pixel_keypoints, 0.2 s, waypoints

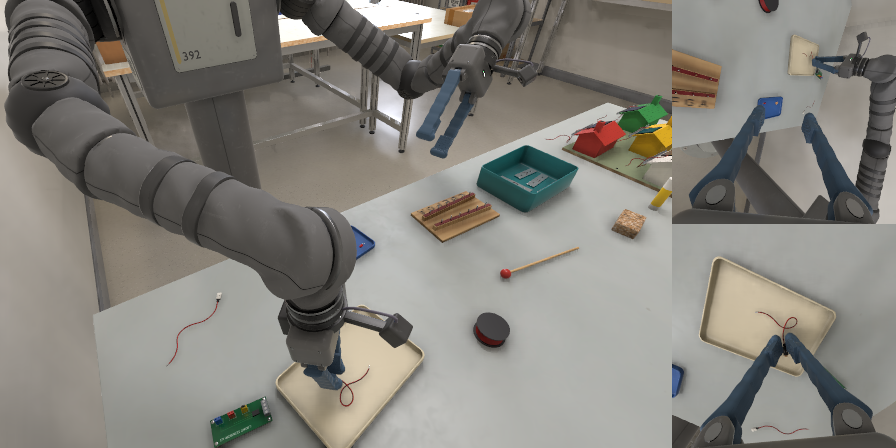R -7 214 488, 9 76 65, -20 65 -73, 5. L 182 -154 630, -47 88 5, -55 -24 -80, 60. Camera 1327, -1 -75 -66

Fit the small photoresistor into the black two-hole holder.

R484658516496715510493736518 L628287500
